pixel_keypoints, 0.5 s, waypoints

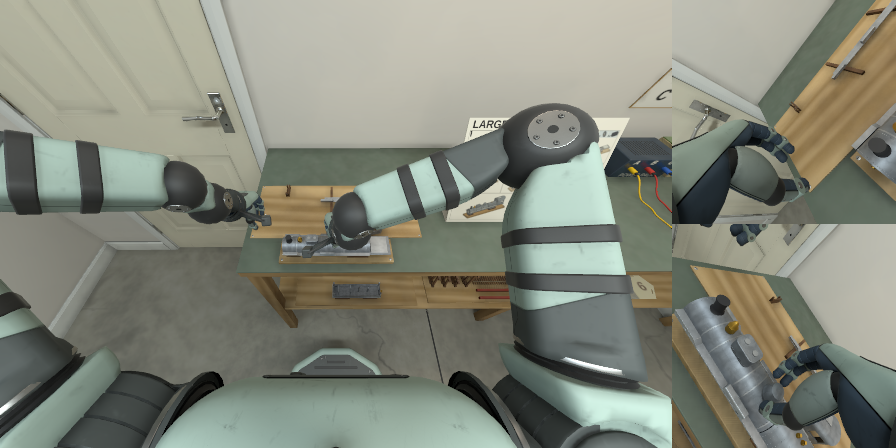R -8 37 598, -2 57 82, -21 -80 56, 28, tips 13 19 104, 20 59 105, 5 60 105, -8 34 55. L -202 -12 581, -1 58 82, 1 82 -58, 30, tips 12 -18 105, 20 -61 105, 5 -60 105, -8 -34 55. Base. Head 0 55. Camera 1455, 0 -57 -82

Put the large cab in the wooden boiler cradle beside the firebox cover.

R496464450498524454493497463t500500500i500499500m500500500r500500500 L405441500419505496423478503t500500500i500500500m500500500r500500500 B500500500
